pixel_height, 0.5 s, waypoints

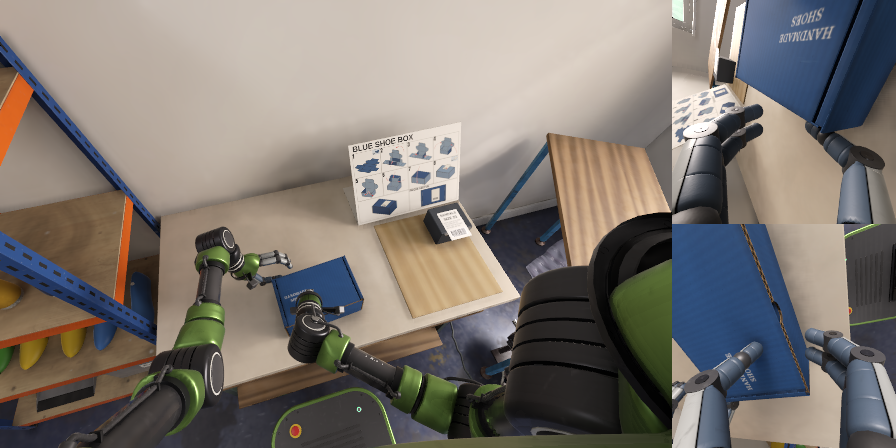R -67 866 273, -2 98 19, 9 19 -98, 46, tips 0 -32 146, 12 31 147, -12 31 147. L -164 874 415, 80 58 17, -49 79 -37, 46, tips 0 33 145, 12 -31 147, -12 -31 146. Base. Head -16 56. Camera 972, 0 83 56, 100 0 0

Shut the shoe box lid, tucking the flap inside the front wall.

R311313118499500500497t500502500i500500500m500500500 L272269110500493500515t500510500i500489500m500489500 E500500
